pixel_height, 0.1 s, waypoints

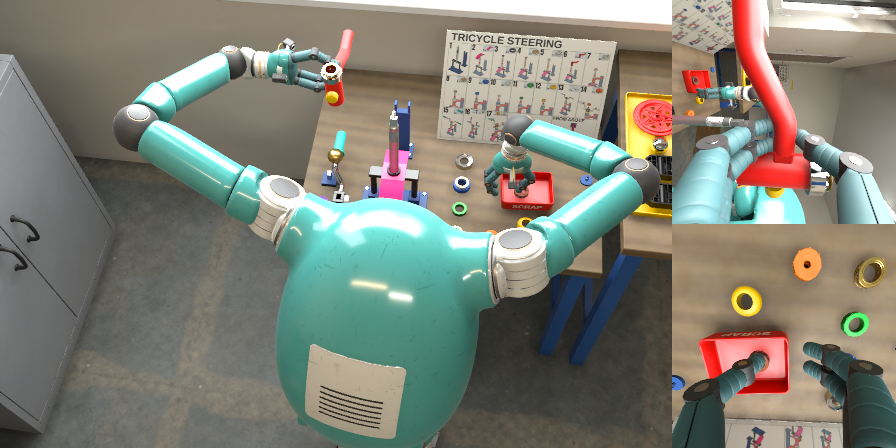R 320 1623 1081, 1 100 1, -100 1 7, 42, tips 0 -30 146, 12 29 147, -12 29 147. L -88 1260 1165, 99 0 -16, 0 -100 0, 19, tips 0 18 145, 12 -18 146, -12 -17 145. Base. Camera 1704, -6 85 52, 100 7 0

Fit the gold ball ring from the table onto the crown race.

R481203079499503500500t500500500i500500500m500499500 L334069445500500500486t500476490i500523489m500521491 B500500500
